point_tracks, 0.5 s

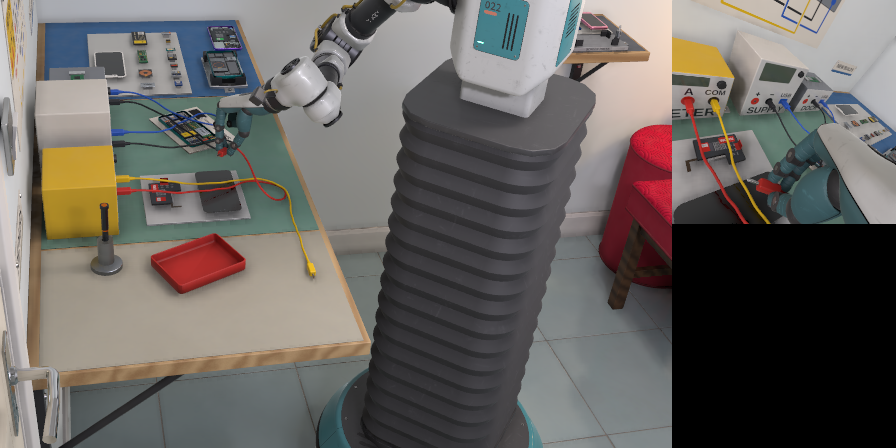R -219 -155 1840, -33 82 47, -79 -51 33, 5, tips 14 32 125, 24 52 126, 6 52 126, -10 43 56, -22 42 51. Base. Camera 1020, 8 -83 -56
0: (241.3, 90.1, 1.784)
1: (228.7, 147.2, 1.836)
2: (219.1, 141.0, 1.844)
3: (0.014, 0.032, 0.125)
4: (0.024, 0.052, 0.126)
5: (0.006, 0.052, 0.126)
6: (-0.010, 0.043, 0.056)
7: (-0.022, 0.042, 0.051)
base: (0.000, 0.000, 0.000)

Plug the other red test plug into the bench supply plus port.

0: (189.8, 93.3, 1.826)
1: (171.6, 146.7, 1.876)
2: (168.5, 141.1, 1.889)
3: (0.017, 0.058, 0.116)
4: (0.020, 0.038, 0.121)
5: (0.006, 0.040, 0.120)
6: (-0.011, 0.043, 0.056)
